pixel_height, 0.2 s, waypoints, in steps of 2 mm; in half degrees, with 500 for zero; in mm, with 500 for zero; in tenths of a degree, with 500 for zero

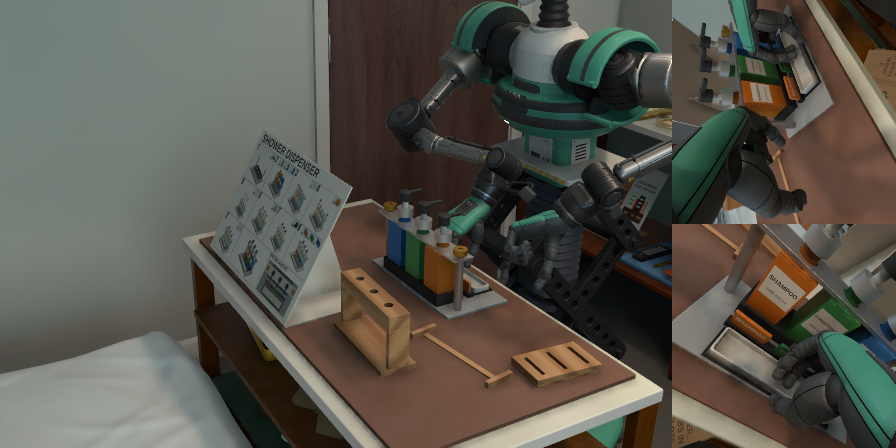R 252 771 1558, 0 100 1, -89 1 -46, 14, tips 15 32 124, 24 62 125, 5 60 125, -10 42 60, -22 40 54. L 331 701 1358, -32 87 -38, 68 -8 -73, 37, tips 15 -10 124, 15 -82 126, 6 -43 74, -10 -40 66, -22 -39 59. Base. Camera 1627, 0 40 92, 100 1 0

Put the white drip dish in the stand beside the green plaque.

R460252438501500499507t500497500i500503501m501505501r500498505l501499504 L521277463500500500501t499501500i500500500m500500499r500499498l500500499 B500500500
